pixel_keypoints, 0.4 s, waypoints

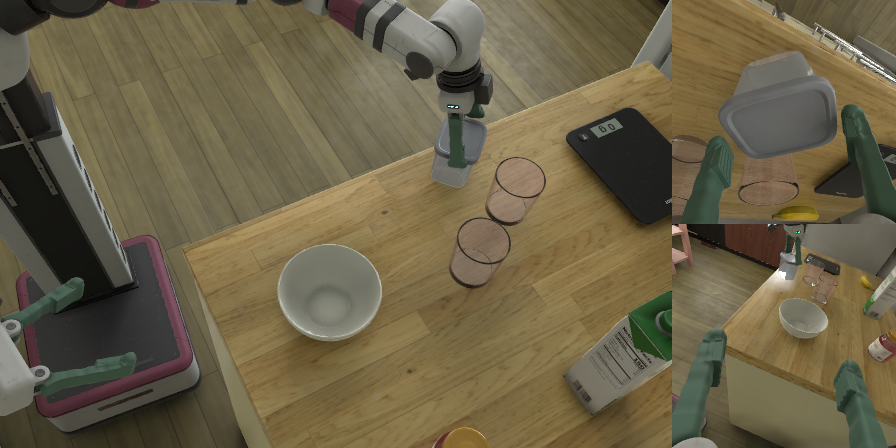R -263 113 702, 68 -26 68, 64 66 -39, 100. L 213 -145 1044, 23 61 76, 36 -78 51, 100. Camera 888, 5 -53 -84

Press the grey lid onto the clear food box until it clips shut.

R150720500 L625237451640291457621371454
